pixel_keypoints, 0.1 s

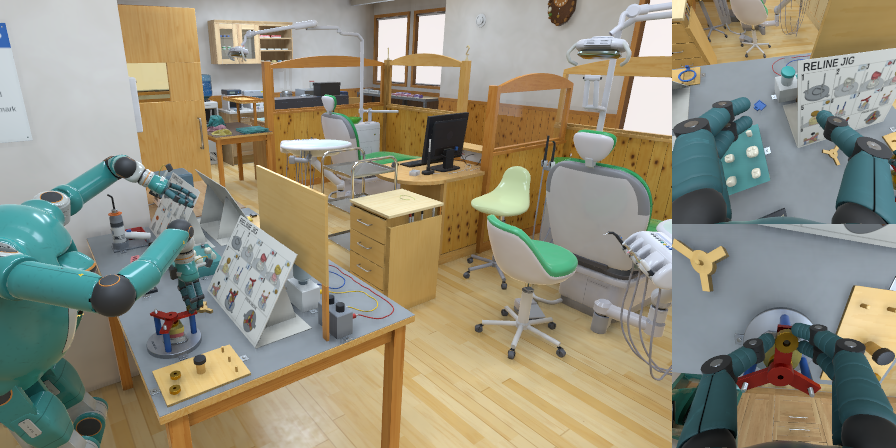R -433 241 1373, 3 94 35, 69 23 -68, 21, tips 0 -19 145, 12 16 146, -12 23 147. L -517 -80 1627, 81 47 36, 25 29 -92, 73, tips 0 46 145, 12 -45 147, -12 -44 147. Base. Camera 801, -1 -94 -35

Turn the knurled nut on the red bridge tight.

R350565499348617495362621504t500496499i500507500m500502499 L322440500354471497355460503t500501500i500499500m500500500 B500500500
